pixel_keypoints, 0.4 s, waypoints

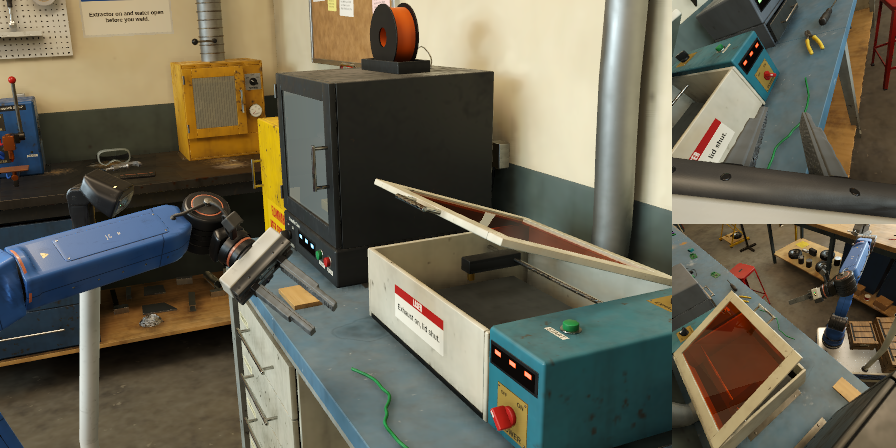R -28 151 1162, 76 56 -33, -65 69 -34, 44. Camera 641, -4 -96 -28

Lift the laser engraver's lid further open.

R449470487517504522497551531
